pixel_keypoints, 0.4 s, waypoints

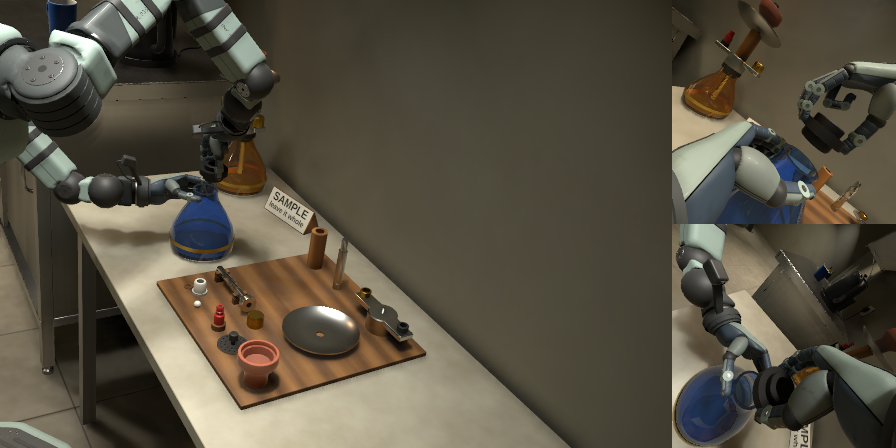R -251 -114 1526, -14 87 47, -44 -48 76, 50, tips 13 7 105, 20 69 105, 6 70 105, -9 36 47. L -271 -62 1555, 91 30 -29, -40 39 -83, 46, tips 15 -6 104, 17 -63 105, 5 -65 105, -9 -73 102. Base. Camera 834, 15 -87 -46

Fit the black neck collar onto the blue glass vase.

R382333501383425505374407497t503542487i498477495m499478494r500500500 L322432502363464506376452499t501457487i500525491m498512496r499505500 B500500500
